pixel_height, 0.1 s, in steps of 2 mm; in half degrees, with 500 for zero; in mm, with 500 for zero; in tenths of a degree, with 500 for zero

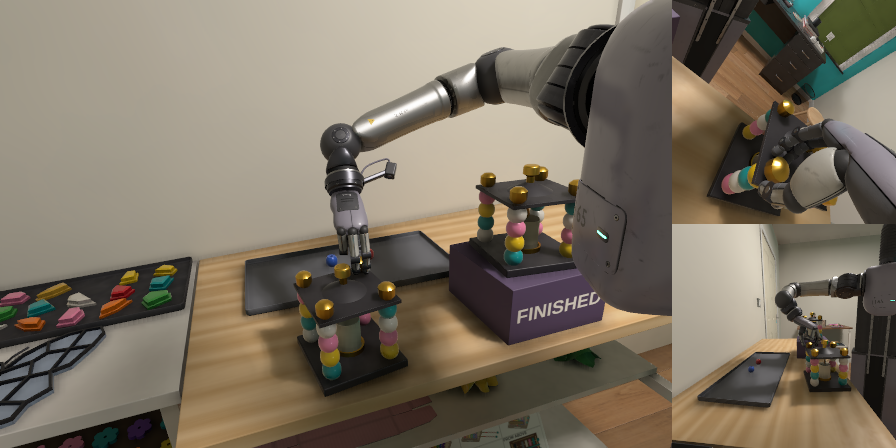R 14 287 569, 1 100 0, 1 0 -100, 28, tips 12 19 104, 21 60 106, 5 59 105, -8 35 47. Base. Camera 1239, -3 36 93, 100 9 0

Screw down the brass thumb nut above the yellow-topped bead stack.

R358261476499426500507t501497500i500503499m500505500r500498505 B500500500
